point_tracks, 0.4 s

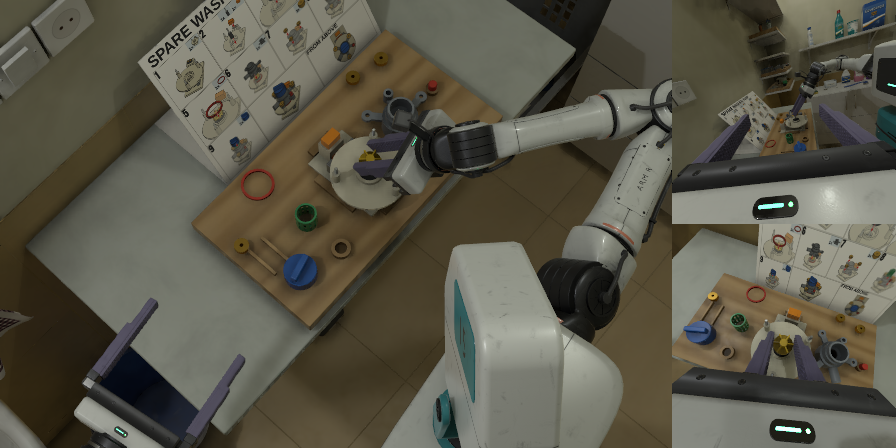R 55 -110 1489, -53 0 85, 49 -82 30, 36. L -189 149 1195, 52 -77 36, 85 52 -12, 128. Camera 1493, -2 -36 -93
0: (412.0, 151.8, 1.387)
1: (360.1, 170.1, 1.480)
2: (376.5, 142.8, 1.497)
10: (137.5, 412.7, 1.152)
11: (238.9, 365.7, 1.186)
12: (146.1, 305.9, 1.204)

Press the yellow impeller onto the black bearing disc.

0: (411.5, 153.7, 1.395)
1: (365.3, 163.0, 1.495)
2: (371.1, 153.3, 1.501)
10: (137.5, 412.6, 1.152)
11: (239.0, 365.8, 1.186)
12: (146.3, 305.8, 1.204)
